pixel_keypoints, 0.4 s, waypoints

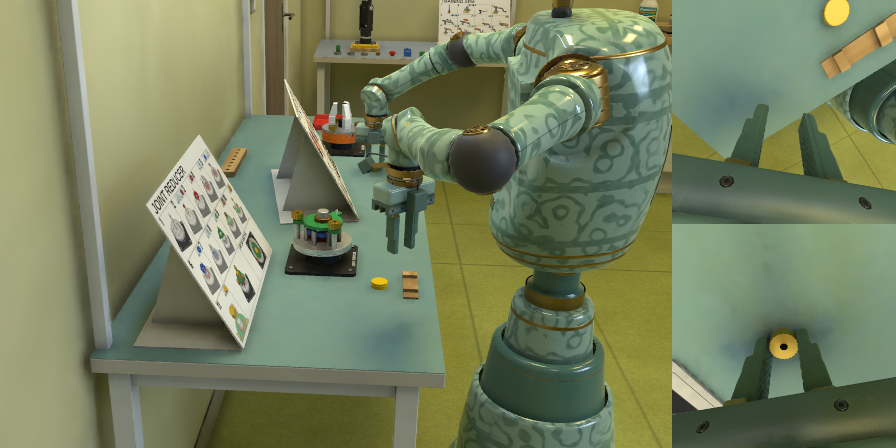R 113 -168 2284, -1 93 38, 98 8 -18, 25. L 119 36 1445, -2 92 38, 79 -22 58, 30. Base. Camera 1538, 2 -93 -37

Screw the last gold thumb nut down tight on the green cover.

R539324474534386473541387477 L567436500574523500553533500 B500500500
